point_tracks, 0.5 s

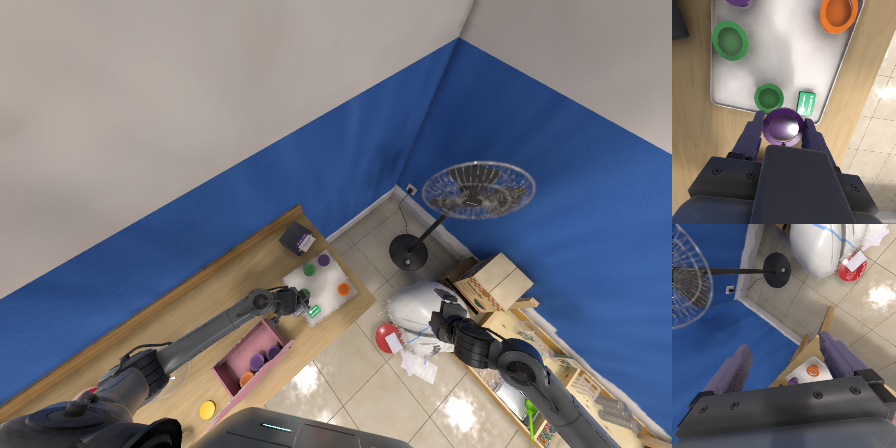R 313 261 693, 7 -1 100, -16 99 2, 94. L -133 305 880, 11 32 94, 61 73 -32, 54. Base. Head 10 66. Camera 1046, 0 -41 -91
0: (453.9, 325.4, 0.574)
1: (439.4, 289.2, 0.692)
2: (433.0, 325.2, 0.695)
10: (292.3, 300.8, 0.767)
11: (306.5, 308.7, 0.868)
12: (296.0, 293.0, 0.892)
base: (0.000, 0.000, 0.000)
head: (0.176, 1.151)

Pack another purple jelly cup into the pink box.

0: (453.9, 325.4, 0.573)
1: (439.4, 289.1, 0.692)
2: (433.0, 325.2, 0.694)
10: (255.3, 331.0, 0.712)
11: (269.5, 340.7, 0.806)
12: (271.3, 319.3, 0.835)
head: (0.177, 1.151)
